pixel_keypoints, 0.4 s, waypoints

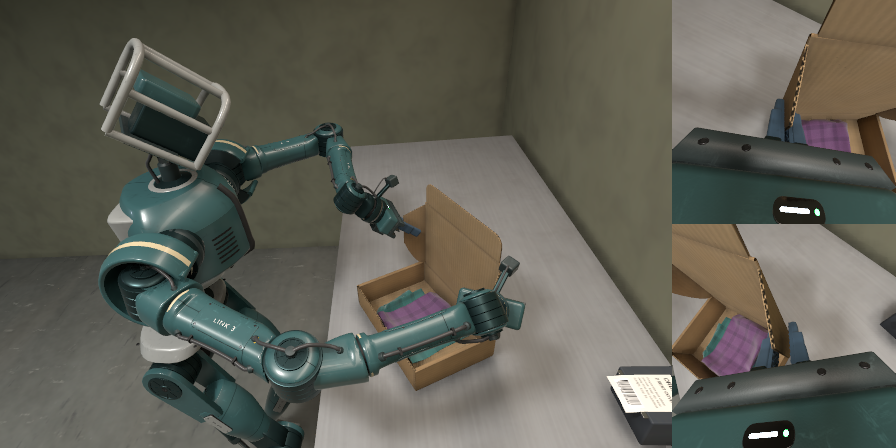R 321 163 834, 43 12 89, 87 19 -45, 14. L 204 16 1071, 82 37 43, 18 54 -82, 2. Base. Camera 828, -11 -82 -56

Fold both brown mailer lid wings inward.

R649624501649616499663621502 L541481500578511503576505497 B500500500
